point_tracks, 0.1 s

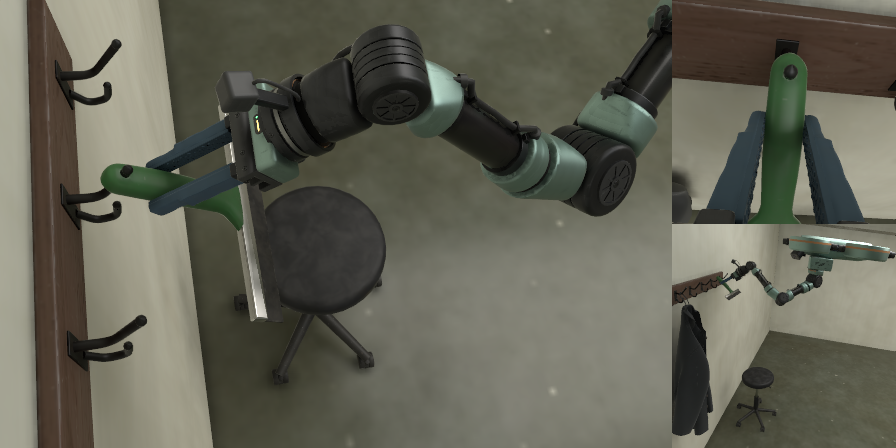R -162 -36 656, -84 33 42, -17 -91 37, 29. Camera 2102, 6 -42 -91
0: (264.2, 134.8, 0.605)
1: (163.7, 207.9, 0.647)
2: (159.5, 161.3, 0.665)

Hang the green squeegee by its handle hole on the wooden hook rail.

0: (257.6, 141.0, 0.611)
1: (157.3, 199.1, 0.658)
2: (155.7, 180.2, 0.666)
